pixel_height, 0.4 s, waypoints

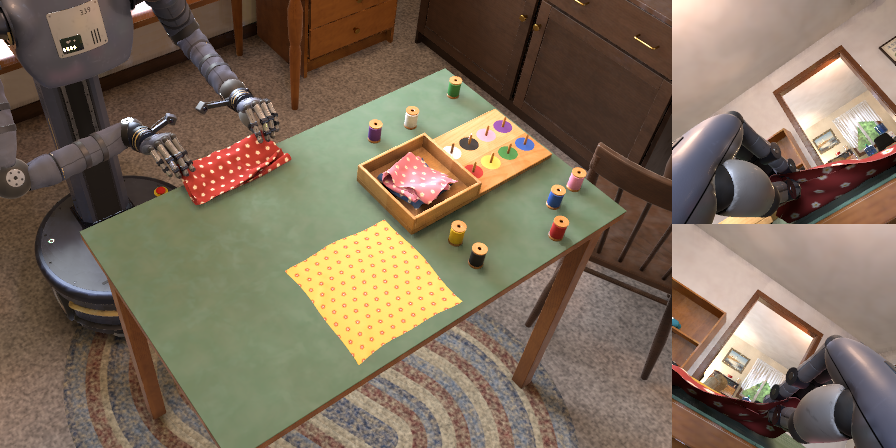R -296 1273 1270, 64 38 -67, 26 -93 -27, 0, tips 14 41 125, 25 48 125, 5 50 126, -12 47 122, -28 49 110. L -127 1272 1387, 44 37 -82, -18 93 32, 0, tips 16 -41 125, 23 -51 126, 3 -49 126, -12 -47 122, -28 -49 110. Base. Camera 1310, 3 75 66, 100 -4 0

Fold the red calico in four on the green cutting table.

R187167046500500500500t503524490i495489495m500491495r500500500l500500500 L262135047502500501500t502475490i496515494m501506497r500499500l500500500 B500500500
